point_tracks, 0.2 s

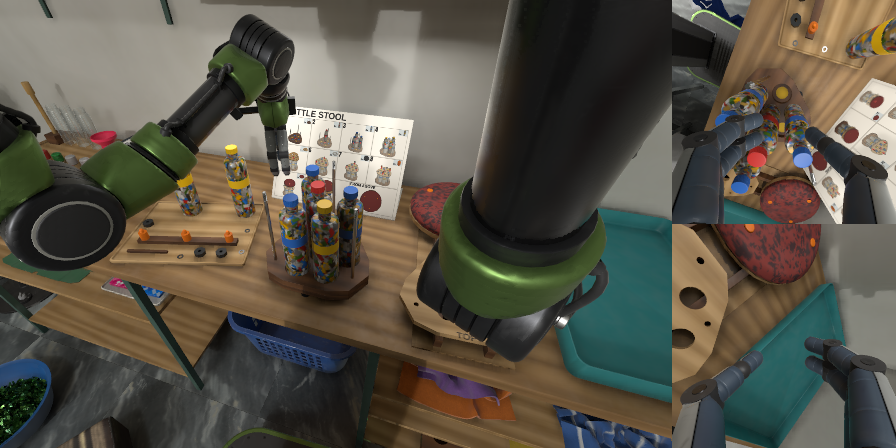R 429 -7 614, 41 33 85, 55 -83 6, 45, tips 0 -32 146, 12 30 147, -12 30 147. L -119 -135 661, 1 77 63, -13 -63 77, 46, tips 0 32 145, 12 -31 147, -12 -31 147. Base. Camera 604, 0 -77 -64
0: (561.3, 195.1, 0.512)
1: (540.0, 233.2, 0.612)
2: (556.8, 206.2, 0.616)
3: (0.000, -0.032, 0.146)
4: (0.012, 0.030, 0.147)
5: (-0.012, 0.030, 0.147)
10: (272.4, 103.9, 0.585)
11: (280.1, 153.6, 0.686)
12: (279.8, 167.9, 0.636)
13: (0.000, 0.032, 0.145)
14: (0.012, -0.031, 0.147)
15: (-0.012, -0.031, 0.147)
base: (0.000, 0.000, 0.000)

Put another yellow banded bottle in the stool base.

0: (561.4, 195.2, 0.512)
1: (540.1, 233.3, 0.612)
2: (557.0, 206.2, 0.616)
4: (0.012, 0.031, 0.147)
5: (-0.012, 0.031, 0.147)
10: (254.0, 96.0, 0.621)
11: (261.5, 144.2, 0.722)
12: (264.0, 156.9, 0.673)
